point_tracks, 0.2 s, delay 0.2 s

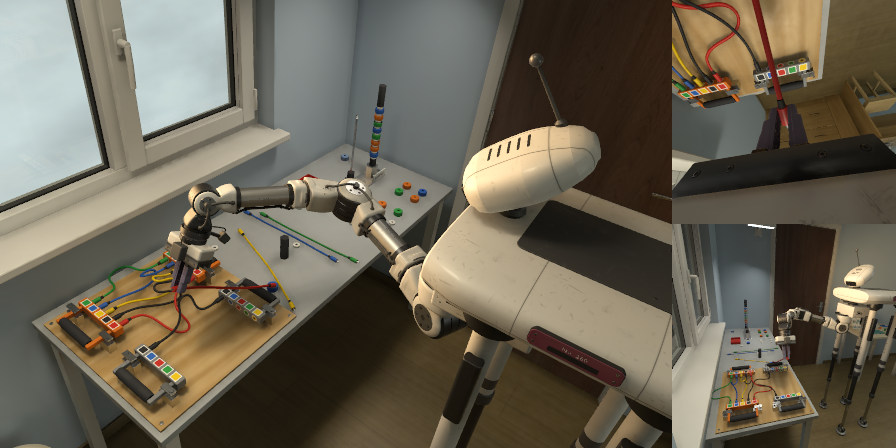R -377 148 1247, -34 91 23, 80 41 -44, 12. Base. Camera 1155, 7 -80 -60
0: (191.6, 239.6, 1.219)
1: (173.5, 281.8, 1.254)
2: (182.3, 287.9, 1.239)
base: (0.000, 0.000, 0.000)

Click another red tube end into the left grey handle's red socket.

0: (180.4, 281.1, 1.248)
1: (170.5, 320.4, 1.296)
2: (175.9, 324.4, 1.287)
